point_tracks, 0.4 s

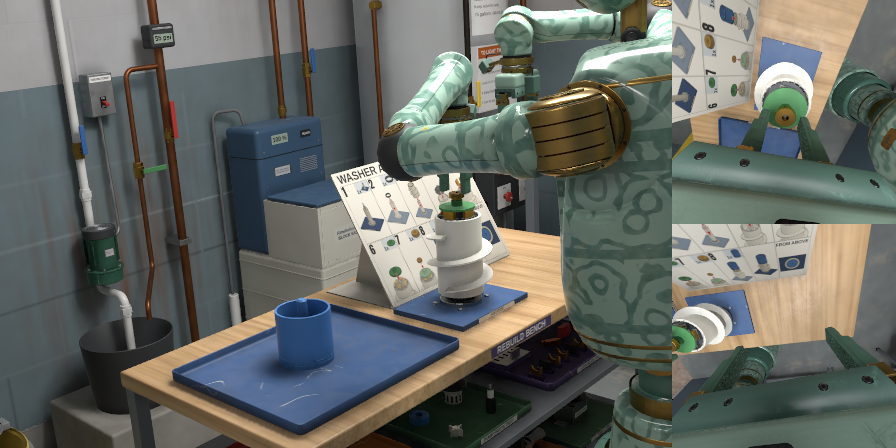R 386 -199 1801, 8 96 25, 62 -25 75, 110. L 229 -73 1641, 8 97 25, 70 12 -70, 40. Base. Camera 613, -8 -96 -25
0: (516.0, 71.3, 1.770)
1: (503.0, 133.8, 1.752)
2: (531.3, 123.7, 1.849)
10: (451.2, 122.9, 1.611)
11: (466.5, 186.4, 1.620)
12: (441.5, 183.5, 1.662)
base: (0.000, 0.000, 0.000)

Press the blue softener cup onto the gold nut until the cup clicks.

0: (516.1, 71.3, 1.770)
1: (503.0, 133.8, 1.752)
2: (531.3, 123.7, 1.849)
10: (424.1, 123.6, 1.574)
11: (441.5, 188.0, 1.587)
12: (413.6, 186.1, 1.621)
